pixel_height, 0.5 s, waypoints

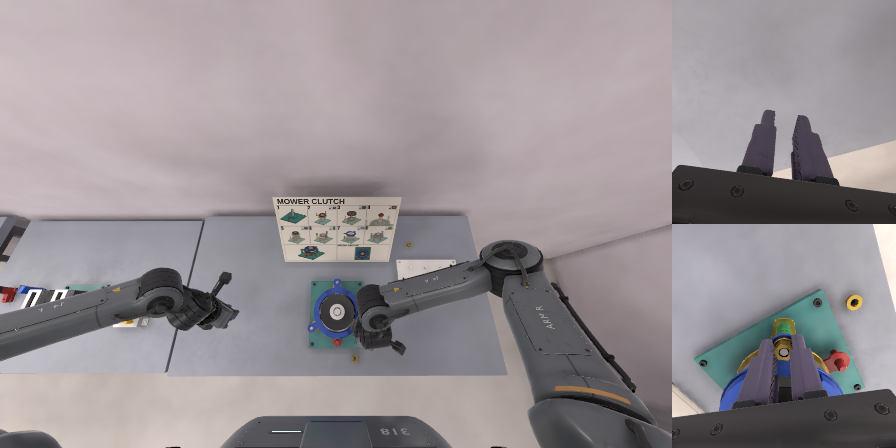R 90 797 -27, 0 100 0, -32 0 -95, 17. L -326 743 21, 0 100 0, 87 0 -50, 20. Base. Head 0 67. Camera 901, 0 92 39, 100 0 0

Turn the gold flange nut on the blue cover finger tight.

R363327104500502500511 L229311158500500499500 B500500500
